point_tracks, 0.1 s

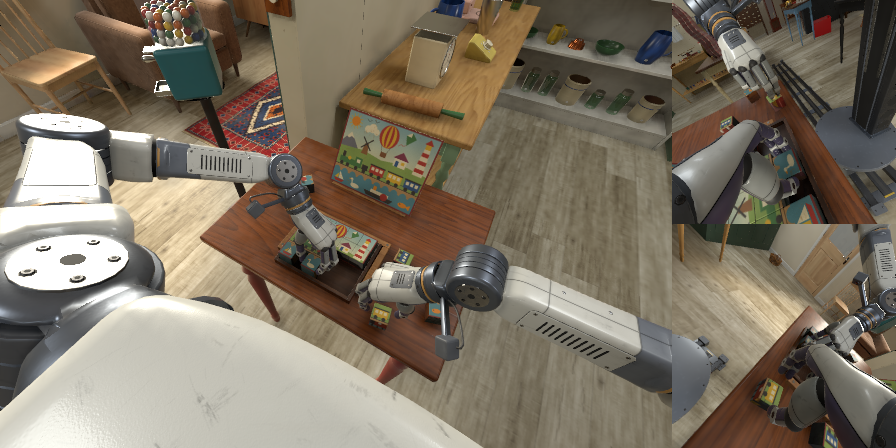R 94 169 569, 0 58 81, -93 -29 21, 47, tips 15 16 124, 24 78 125, 6 78 125, -10 40 66, -22 39 60. L -54 90 662, -13 75 65, -86 -41 30, 34, tips 15 -21 124, 24 -70 126, 6 -71 125, -10 -43 56, -22 -42 51. Camera 629, 0 -59 -81
0: (391.9, 282.5, 0.471)
1: (398.5, 313.3, 0.562)
2: (365.9, 301.4, 0.576)
3: (0.015, 0.016, 0.124)
4: (0.024, 0.078, 0.125)
5: (0.006, 0.078, 0.125)
6: (-0.010, 0.040, 0.066)
7: (-0.022, 0.039, 0.060)
10: (316.3, 223.3, 0.584)
11: (302.1, 256.6, 0.670)
12: (321.5, 267.1, 0.654)
13: (0.015, -0.021, 0.124)
14: (0.024, -0.070, 0.126)
15: (0.006, -0.071, 0.125)
16: (-0.010, -0.043, 0.056)
17: (-0.022, -0.042, 0.051)

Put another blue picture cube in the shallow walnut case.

0: (390.6, 287.9, 0.487)
1: (397.3, 317.0, 0.577)
2: (365.6, 305.3, 0.591)
3: (0.015, 0.015, 0.124)
7: (-0.021, 0.039, 0.060)
10: (316.3, 223.4, 0.585)
11: (301.4, 256.2, 0.672)
12: (322.3, 267.5, 0.654)
13: (0.015, -0.018, 0.124)
14: (0.023, -0.073, 0.126)
15: (0.006, -0.074, 0.125)
16: (-0.010, -0.041, 0.056)
